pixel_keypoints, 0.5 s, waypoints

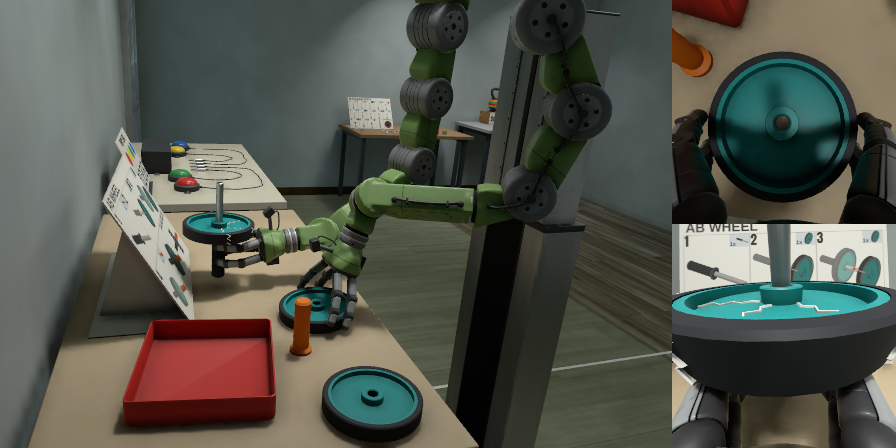R -268 63 1208, -96 14 -25, -28 -32 91, 23, tips 19 -20 146, 18 19 146, -18 20 146, -18 -20 146. L -32 176 1113, -42 90 12, -40 -30 87, 126, tips 19 85 140, 18 -89 138, -18 -85 139, -18 82 141. Base. Camera 536, 7 -95 -31

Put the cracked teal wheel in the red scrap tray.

R435526500385542505383535495t500531484i500456469m501456473r500543475 L506479472469539474495578470t500513488i500487491m500484490r500517489 B500500500
